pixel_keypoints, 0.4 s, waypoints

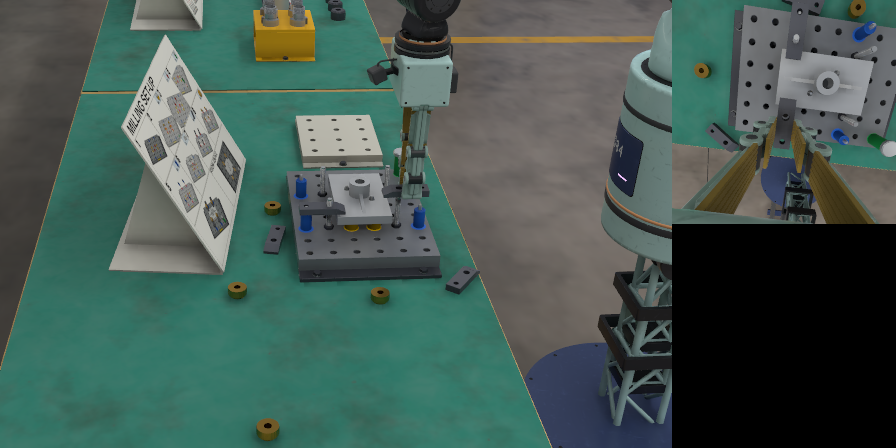R 129 -74 1705, -4 86 51, -10 -51 86, 25. Camera 904, 3 -86 -50

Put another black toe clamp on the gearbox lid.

R578350504574448510572440497
